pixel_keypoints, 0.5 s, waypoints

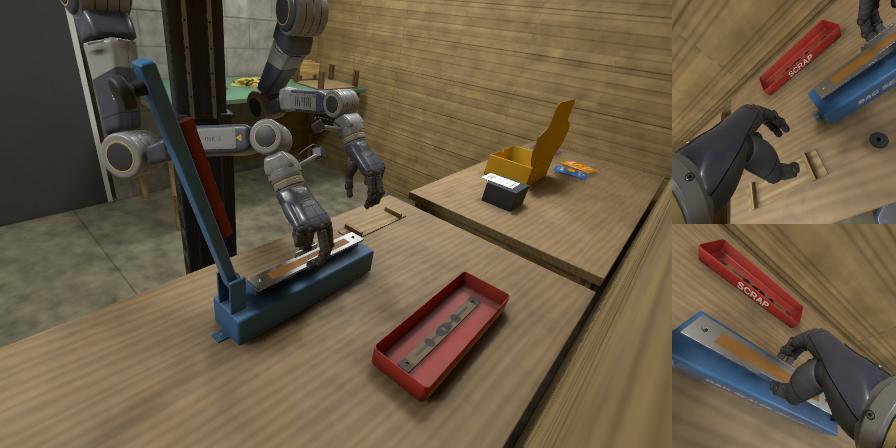R -49 59 751, -8 88 47, 70 38 -61, 32, tips 15 22 124, 24 68 125, 5 69 125, -10 43 56, -22 42 51. L 60 -67 943, -11 86 49, -70 -42 57, 51, tips 15 -14 125, 24 -80 126, 7 -80 126, -10 -40 66, -21 -39 59. Base. Camera 1325, 10 -86 -50

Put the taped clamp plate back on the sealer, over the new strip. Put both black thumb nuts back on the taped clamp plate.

R478462502468537496481549508t506537486i497480494m500484494r500499500l501499501 L530392500512451502534468498t500500500i500500500m500500500r500500500l500500500
